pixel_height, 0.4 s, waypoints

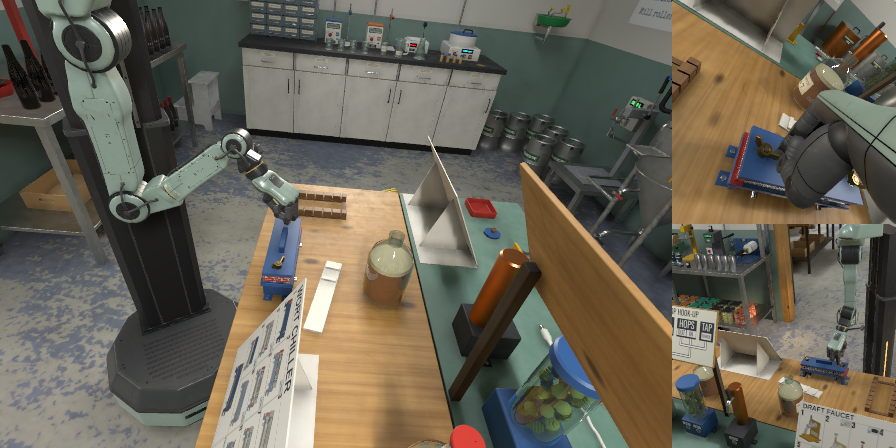R -100 637 838, 1 100 0, 96 0 -28, 0, tips 27 53 97, 22 64 151, 8 52 89, -13 48 80. Base. Camera 757, 6 61 79, 100 -9 0

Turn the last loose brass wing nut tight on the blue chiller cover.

R280218119500500501500t501501500i500497499m500500500r500500500 B500500500
